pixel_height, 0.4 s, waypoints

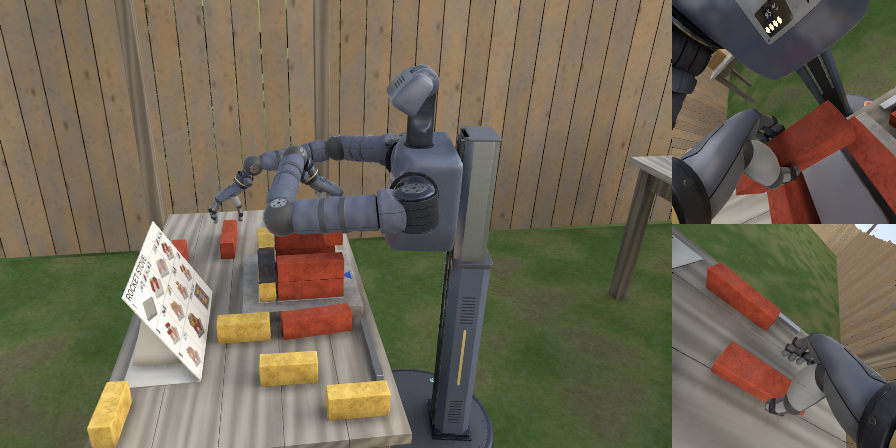R -394 836 1817, 0 100 -1, -99 0 -14, 72, tips 15 3 125, 21 91 126, 4 90 126, -13 91 122, -28 93 108. L -15 705 1544, 0 100 1, -99 0 -13, 44, tips 15 -16 125, 21 -75 126, 4 -75 126, -13 -75 121, -27 -75 109. Base. Camera 951, 0 43 90, 100 0 0

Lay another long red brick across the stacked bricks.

R227219110501502500499t501500500i500501500m500501500r500500500l500500500 L330215250500500500485t499468491i499518496m501511498r500503499l500501500 B500500500
